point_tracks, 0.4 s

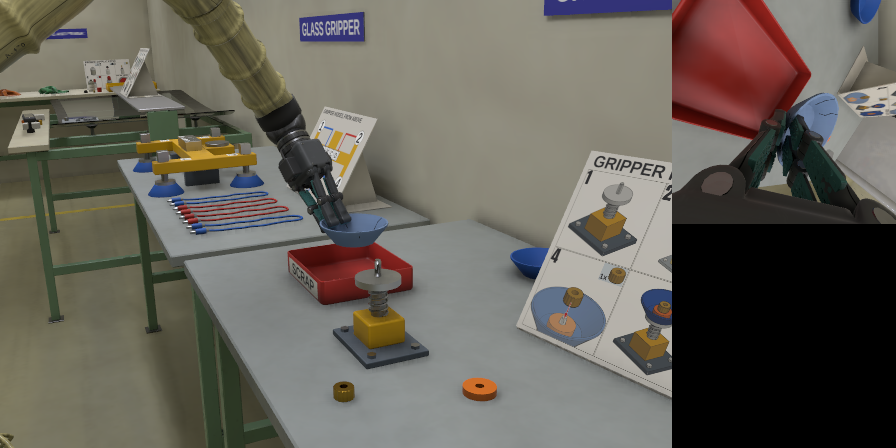R -5 -9 1246, 45 87 -22, 52 -45 -72, 9. Camera 458, -3 -96 -27
0: (303.1, 161.7, 1.272)
1: (328.1, 221.5, 1.256)
2: (336.4, 214.1, 1.235)

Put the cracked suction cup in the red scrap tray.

0: (306.4, 175.5, 1.338)
1: (329.0, 232.2, 1.314)
2: (333.8, 227.6, 1.299)
